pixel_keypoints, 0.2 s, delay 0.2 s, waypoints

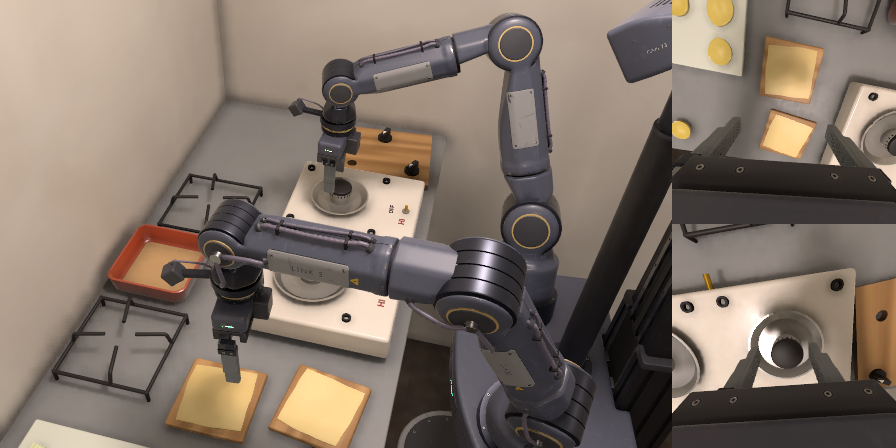R -3 -99 1389, -5 72 69, 28 -65 71, 62. L -138 175 1001, -3 73 68, 14 -67 73, 110. Base. Camera 1008, 3 -73 -68

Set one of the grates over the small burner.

R473356503465445503474408503 L401594500 B500500500
